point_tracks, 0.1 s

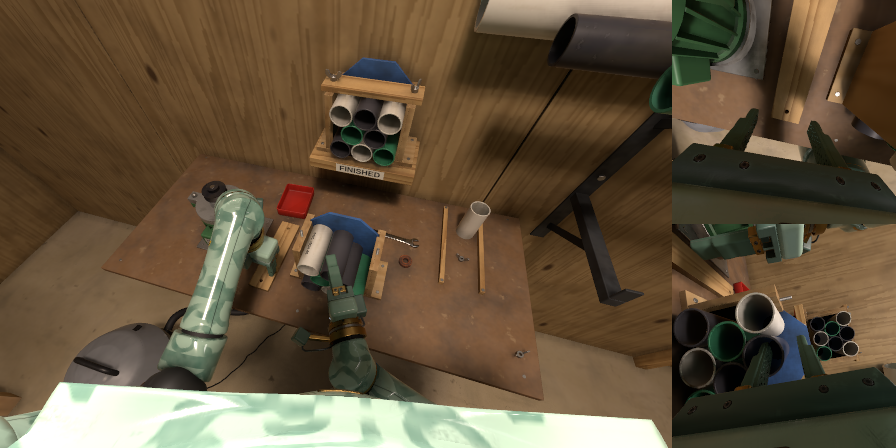R -9 88 576, -20 -79 58, -1 -59 -81, 36. L -189 98 651, -9 55 83, 95 31 -10, 69. Base. Head 3 54. Camera 664, 0 -59 -81
0: (343.4, 322.1, 0.507)
1: (330.9, 271.0, 0.598)
2: (330.4, 258.6, 0.553)
10: (246.9, 238.8, 0.552)
11: (272.9, 270.5, 0.646)
12: (238.5, 258.2, 0.655)
base: (0.000, 0.000, 0.000)
head: (0.054, 0.942)

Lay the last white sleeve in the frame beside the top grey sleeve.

0: (342.3, 329.8, 0.498)
1: (329.9, 276.7, 0.590)
2: (329.2, 264.7, 0.545)
10: (246.9, 238.8, 0.551)
11: (272.9, 270.5, 0.646)
12: (238.5, 258.3, 0.655)
head: (0.057, 0.944)
